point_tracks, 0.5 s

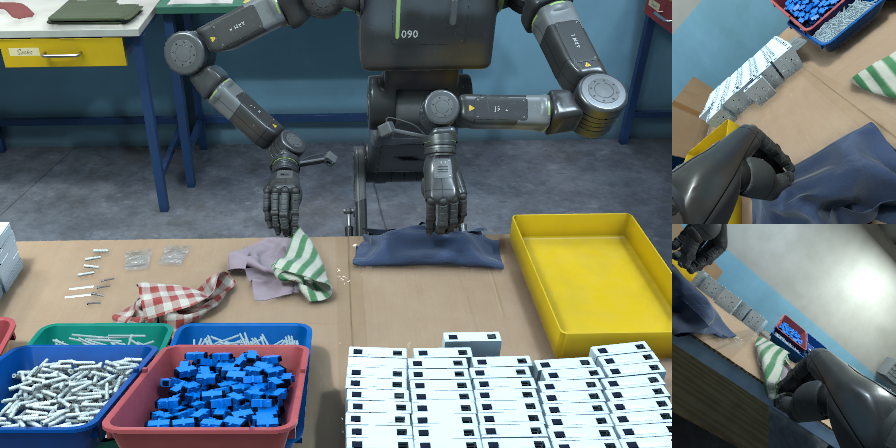R -93 12 1484, 2 99 -13, 1 -13 -99, 0, tips 15 40 125, 22 51 126, 3 48 125, -13 47 122, -28 49 110. L 185 7 1361, 1 85 53, -2 -53 85, 0, tips 15 -41 124, 21 -51 126, 4 -49 125, -13 -51 122, -28 -53 109. Base. Camera 808, -1 -85 -53
0: (289.6, 172.5, 1.499)
1: (290.8, 229.5, 1.494)
2: (290.3, 228.3, 1.474)
3: (0.015, 0.040, 0.125)
4: (0.022, 0.051, 0.126)
5: (0.003, 0.048, 0.125)
6: (-0.013, 0.047, 0.122)
7: (-0.028, 0.049, 0.110)
10: (435.5, 171.4, 1.297)
11: (430.7, 224.0, 1.369)
12: (432.1, 229.6, 1.352)
13: (0.015, -0.041, 0.124)
14: (0.021, -0.051, 0.126)
15: (0.004, -0.049, 0.125)
16: (-0.013, -0.051, 0.122)
17: (-0.028, -0.053, 0.109)
base: (0.000, 0.000, 0.000)

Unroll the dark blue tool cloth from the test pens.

0: (289.6, 172.5, 1.500)
1: (291.3, 230.6, 1.512)
2: (289.8, 227.2, 1.456)
3: (0.015, 0.021, 0.124)
4: (0.021, 0.074, 0.125)
5: (0.004, 0.071, 0.125)
6: (-0.012, 0.070, 0.121)
7: (-0.028, 0.074, 0.110)
10: (435.5, 171.4, 1.297)
11: (430.7, 223.9, 1.369)
12: (432.2, 229.7, 1.352)
13: (0.015, -0.045, 0.122)
14: (0.021, -0.047, 0.124)
